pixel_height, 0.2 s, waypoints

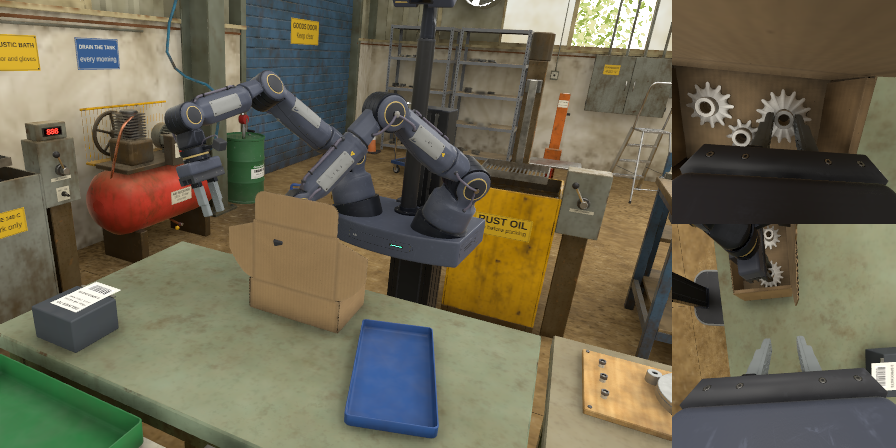R -278 390 1134, 31 94 -14, -42 1 -91, 36. L -86 582 1086, -8 98 -17, -91 0 42, 28. Base. Camera 612, 2 34 94, 100 -6 0

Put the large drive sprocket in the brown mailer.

R212208221500500501500 L288293026500500500518 B500500500
